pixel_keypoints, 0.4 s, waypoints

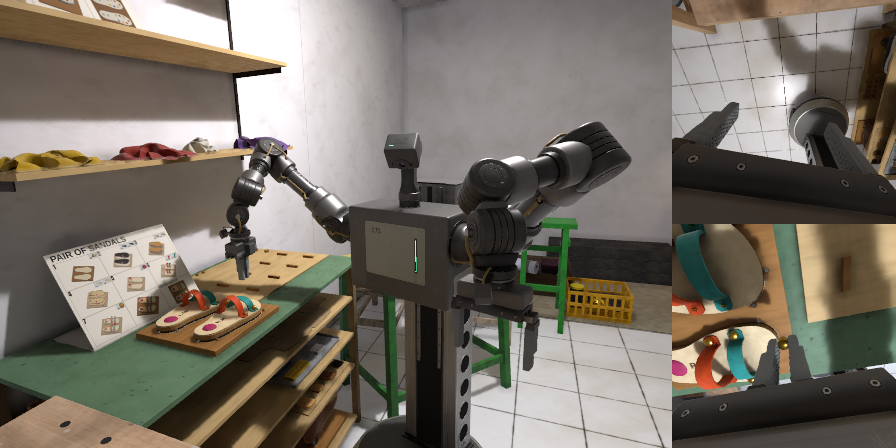R -307 170 1389, 4 97 23, 39 -23 89, 13. L 265 214 712, 5 97 22, -72 -12 68, 110. Base. Camera 568, -5 -97 -22

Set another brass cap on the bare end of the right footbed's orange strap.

R402538397405597401408594394 L655587500618668500693705500
